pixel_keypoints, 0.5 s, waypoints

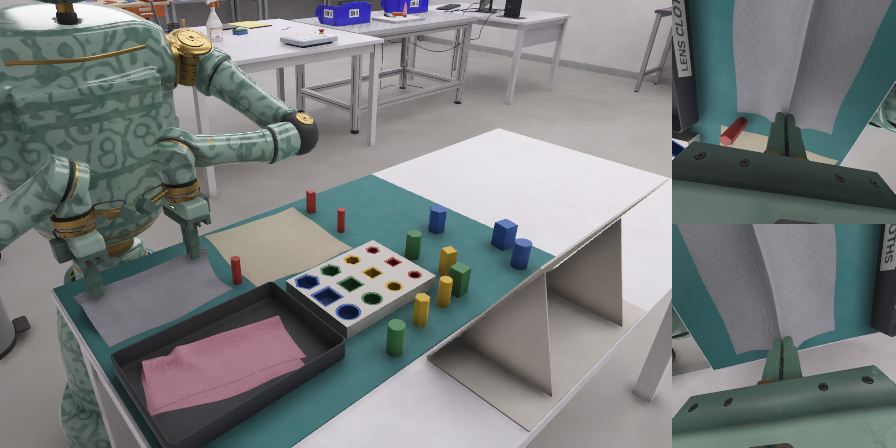R -433 118 911, 5 90 44, 66 30 -69, 2. L -289 56 1022, 4 90 43, -66 -30 69, 2. Base. Camera 1367, 1 -87 -49

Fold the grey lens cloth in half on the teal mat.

R239473443256564449261573444 L349425450357509455363515450 B500500500
